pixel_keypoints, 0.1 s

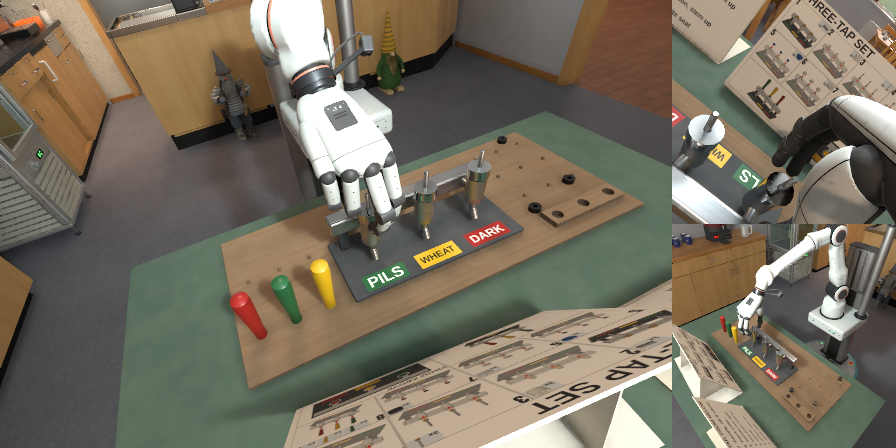R 53 -28 539, 15 70 69, 47 57 -68, 65, tips 21 18 176, 34 105 178, 9 104 178, -14 57 94, -30 55 85. Base. Camera 518, -14 -70 -70

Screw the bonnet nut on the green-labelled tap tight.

R524380501519456496544493507t501507500i500498500m500498500r500501499l500500499 B500500500
